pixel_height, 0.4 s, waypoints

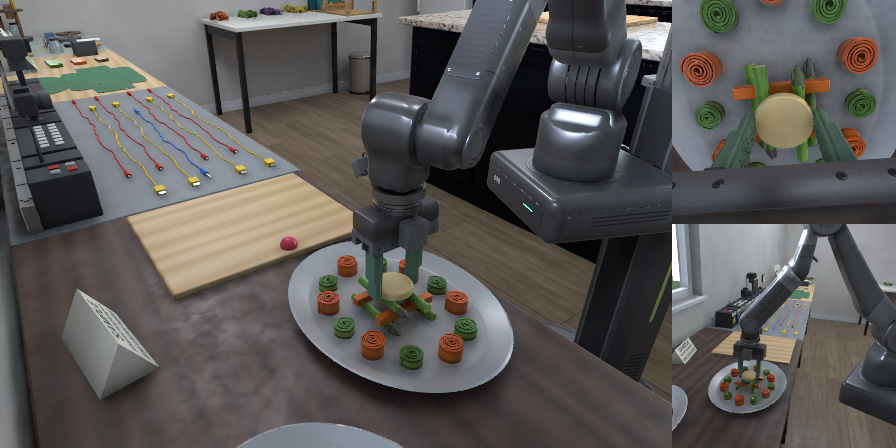R 72 405 557, 0 100 0, 84 0 55, 55. Camera 461, -1 49 87, 100 2 0

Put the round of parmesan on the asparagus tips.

R392281056500500500512
